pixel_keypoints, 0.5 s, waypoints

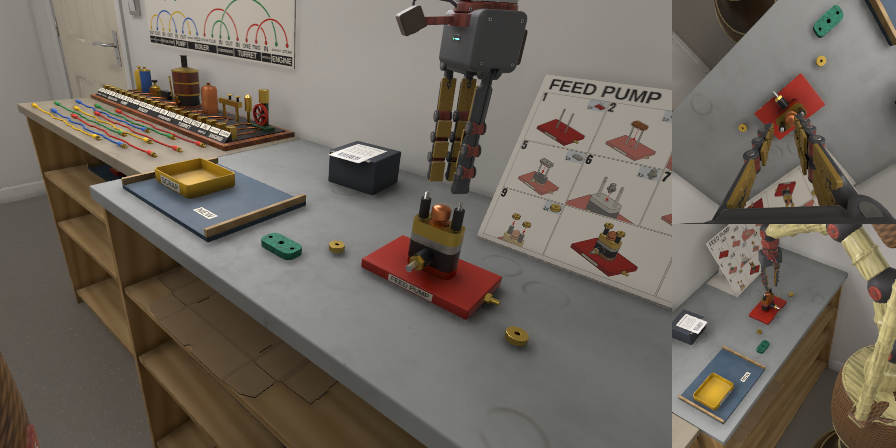R 147 -66 517, -5 89 45, -18 -45 87, 33. Camera 1194, 6 -89 -45

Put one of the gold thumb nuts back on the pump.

R692320395689487438640474376
